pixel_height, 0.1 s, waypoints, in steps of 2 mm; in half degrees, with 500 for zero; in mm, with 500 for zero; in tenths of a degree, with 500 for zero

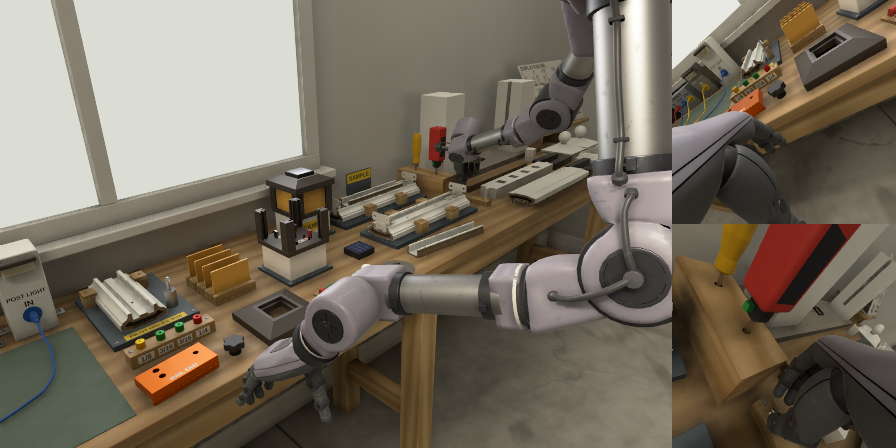R 384 475 1471, 2 100 3, 30 -3 95, 17, tips 15 31 124, 22 63 125, 5 62 125, -11 40 66, -27 37 59. L -85 518 572, 0 100 0, 85 0 -53, 96, tips 15 12 123, 26 -105 124, 5 -106 125, -16 -106 122, -40 -102 103. Base. Camera 1264, -1 37 93, 100 4 0

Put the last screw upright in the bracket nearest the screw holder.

R459188388500499500499t500500500i500500500m500500500r500500500l500500500 L293399373 B500500500
